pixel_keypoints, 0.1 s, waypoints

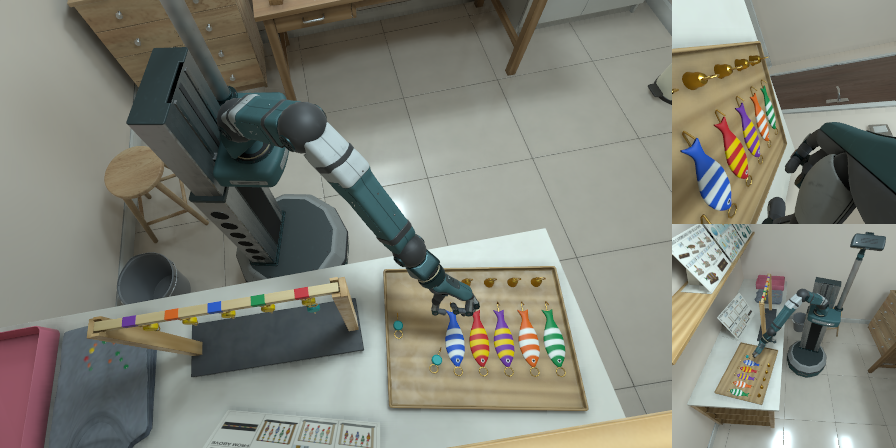R 295 233 942, 8 87 49, 99 0 -16, 20, tips 16 23 106, 17 72 108, 6 43 74. Base. Camera 1908, -10 -40 -91

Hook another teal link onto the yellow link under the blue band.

R619595495603648502623651500t500500500i500500499m500500500 B500500500
